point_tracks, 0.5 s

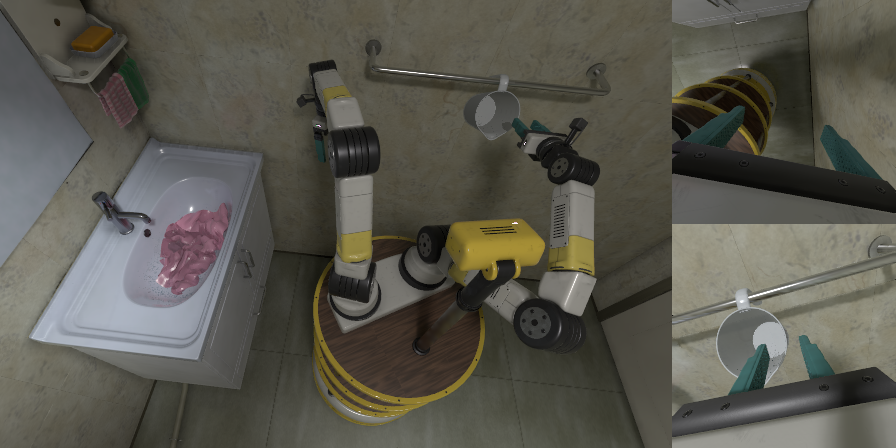R 545 -286 956, 3 -64 77, 99 10 5, 45. L -20 -264 1152, 6 60 80, 44 -73 52, 110. Camera 1978, 5 -56 -83
0: (543.7, 142.7, 0.865)
1: (513.8, 122.3, 0.955)
2: (535.6, 124.8, 0.958)
10: (326.4, 116.9, 1.056)
11: (337.5, 135.3, 1.185)
12: (320.5, 158.4, 1.118)

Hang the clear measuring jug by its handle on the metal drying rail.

0: (549.8, 148.3, 0.839)
1: (507.0, 125.6, 0.928)
2: (551.8, 130.7, 0.935)
10: (326.3, 116.8, 1.057)
11: (337.4, 135.3, 1.186)
12: (320.4, 158.3, 1.119)
